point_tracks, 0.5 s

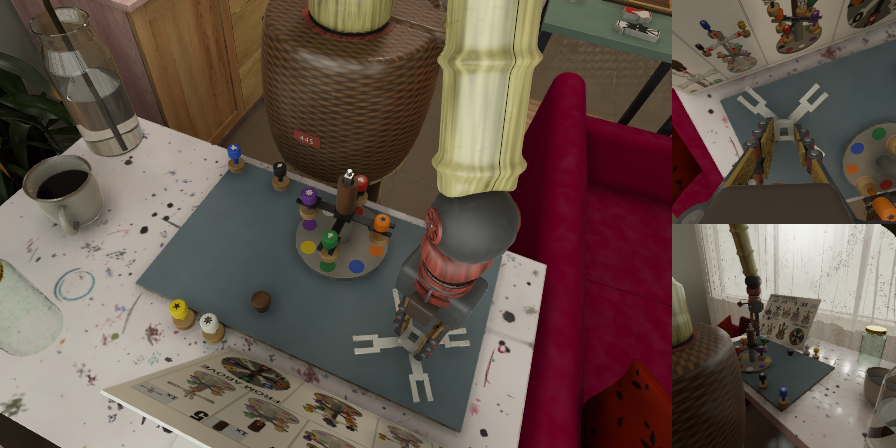R 116 162 634, -5 59 80, -77 -53 35, 30. Camera 680, 5 -59 -80
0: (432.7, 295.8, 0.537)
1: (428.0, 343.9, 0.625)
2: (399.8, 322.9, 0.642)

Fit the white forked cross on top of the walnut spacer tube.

0: (437.8, 175.3, 0.503)
1: (429.5, 241.0, 0.594)
2: (403.3, 228.0, 0.604)
